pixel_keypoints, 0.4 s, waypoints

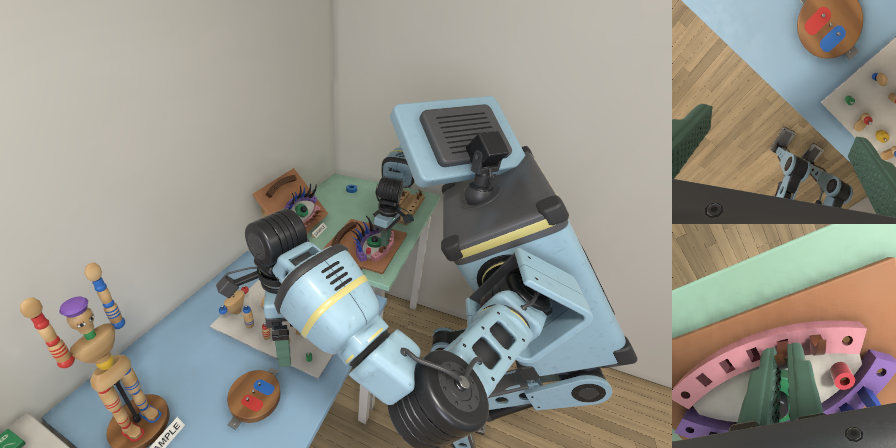R 175 64 1219, 0 85 53, -57 43 -70, 8. L -91 196 626, -1 85 53, -9 -53 85, 110. Base. Camera 1492, -1 -85 -53

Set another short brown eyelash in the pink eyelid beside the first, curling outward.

R551486504549528501547531507 L444584500 B500500500
